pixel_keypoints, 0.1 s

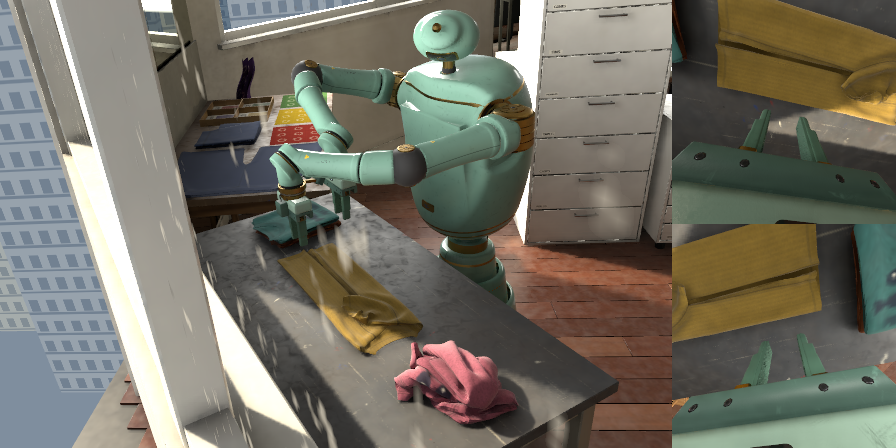R 17 -34 1611, 9 88 47, -47 -38 79, 37. L -94 34 1500, 10 88 47, 47 37 -80, 37. Base. Camera 1676, -8 -88 -47

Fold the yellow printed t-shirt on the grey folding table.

R502421500 L457456500 B500454500
